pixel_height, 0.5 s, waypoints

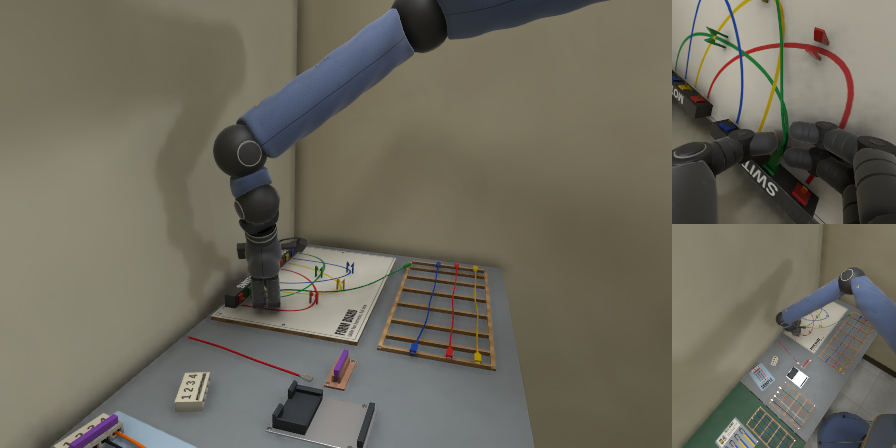R -129 421 928, 1 87 49, 11 49 -86, 8, tips 0 -18 158, 15 14 159, -15 11 158. Base. Camera 446, 1 27 96, 100 -4 0

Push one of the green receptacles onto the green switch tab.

R268287037500500500513t500499500i500507501m500515503 B500500500
